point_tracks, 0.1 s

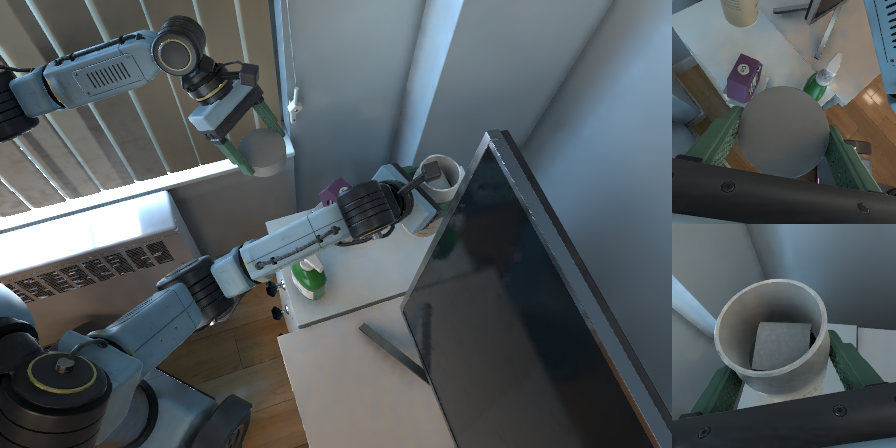R 169 -61 936, 61 -20 77, 63 71 -32, 77. L -124 -125 901, 50 65 57, -53 75 -39, 78. Camera 1029, 4 -43 -90
0: (395.8, 199.0, 0.844)
1: (413.0, 169.3, 0.952)
2: (450.8, 207.4, 0.921)
10: (216.5, 92.4, 0.832)
11: (243.7, 169.5, 0.882)
12: (277.8, 128.9, 0.920)

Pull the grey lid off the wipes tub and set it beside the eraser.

0: (396.1, 204.2, 0.860)
1: (418.5, 178.1, 0.965)
2: (449.4, 213.8, 0.936)
10: (222.4, 122.8, 0.873)
11: (256.1, 189.6, 0.928)
12: (279.1, 151.1, 0.964)
